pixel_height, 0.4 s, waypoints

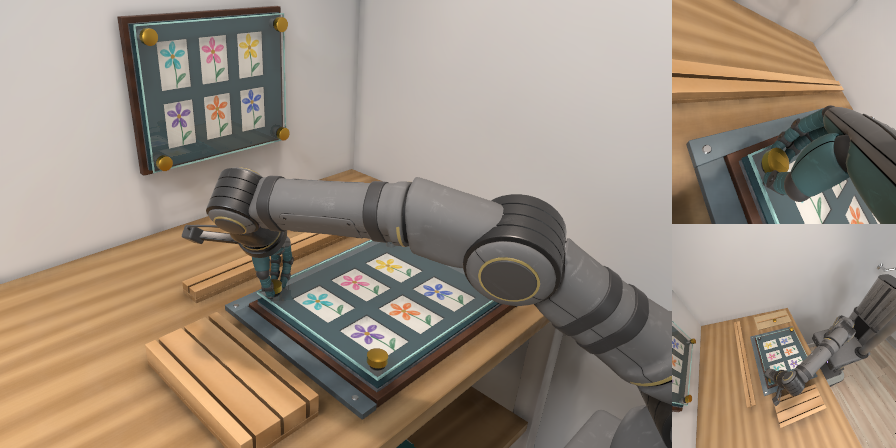R -83 462 699, 1 100 0, 33 0 94, 18, tips 11 25 104, 20 55 105, 5 55 104. Base. Camera 511, 1 45 89, 100 -2 0

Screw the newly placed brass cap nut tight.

R272284051500501500506t500497500i500503500m500503500 B500500500
